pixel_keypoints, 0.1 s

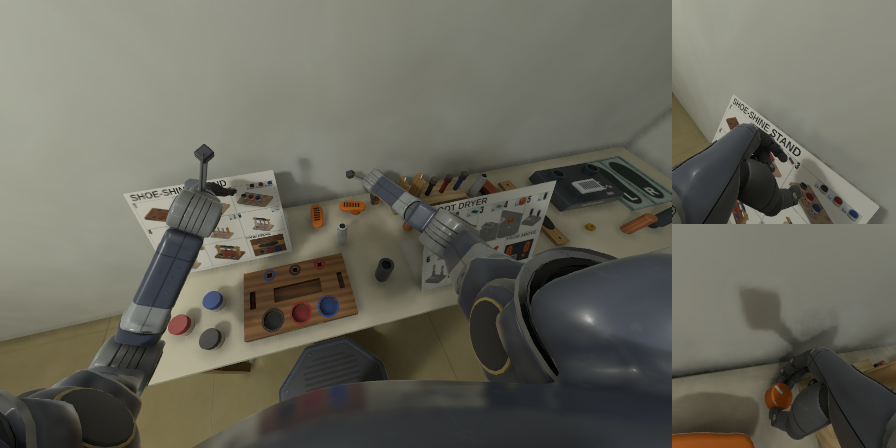R 167 -106 943, 0 56 83, 51 -71 48, 29, tips 15 25 124, 23 70 125, 6 69 125, -10 40 65, -21 39 59. L -300 -93 597, 21 -17 96, 96 24 -17, 21, tips 16 -21 125, 15 -72 126, 7 -43 74, -10 -40 66, -21 -39 59. Base. Camera 743, 0 -56 -83

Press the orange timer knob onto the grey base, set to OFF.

R543429496537465501540457493t505538484i498481494m499480492r500500497l501500497 L349448500393448501382444499t500500500i500500500m500500500r500500500l500500500 B500500500
